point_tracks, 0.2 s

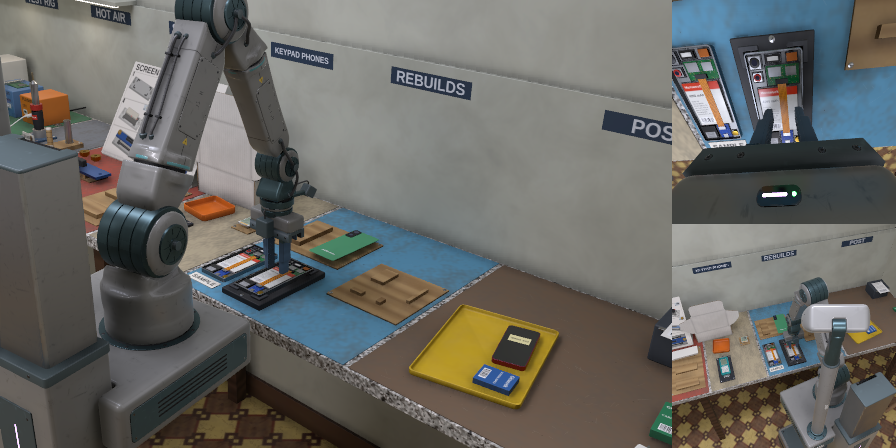R -123 84 1586, -3 92 40, 76 28 -59, 30. Base. Camera 771, 3 -91 -40
0: (275.9, 210.2, 1.538)
1: (267.3, 259.6, 1.600)
2: (284.5, 267.2, 1.571)
base: (0.000, 0.000, 0.000)

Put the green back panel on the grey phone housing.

0: (286.6, 197.2, 1.553)
1: (270.9, 243.8, 1.627)
2: (301.9, 256.9, 1.574)
